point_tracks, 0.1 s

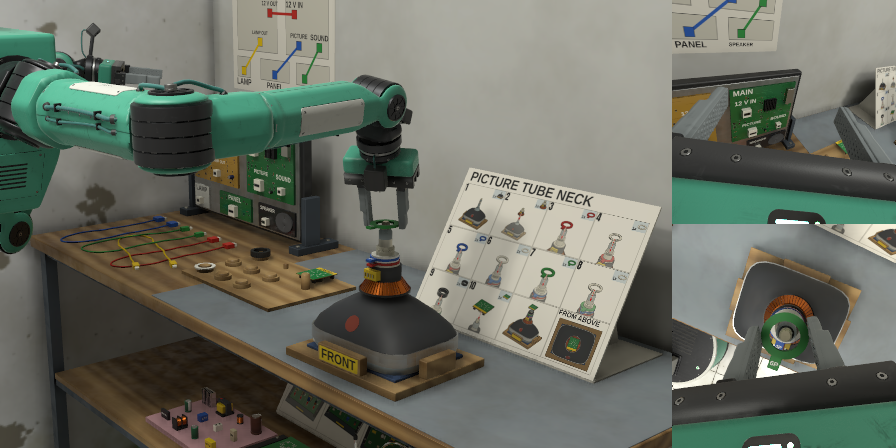R 80 -8 1620, 9 84 53, 95 7 -29, 47. L -402 -328 2244, 99 7 15, 13 27 -96, 110. Base. Camera 637, 0 -97 -25
0: (379.2, 152.3, 1.557)
1: (364.5, 216.4, 1.630)
2: (404.7, 219.4, 1.611)
10: (100.0, 71.3, 2.226)
11: (153.5, 79.9, 2.182)
12: (156.1, 72.6, 2.307)
base: (0.000, 0.000, 0.000)

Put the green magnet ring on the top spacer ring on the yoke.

0: (379.3, 166.1, 1.563)
1: (367.6, 229.5, 1.635)
2: (401.8, 232.2, 1.619)
10: (100.1, 71.4, 2.227)
11: (153.6, 80.0, 2.182)
12: (156.2, 72.7, 2.307)
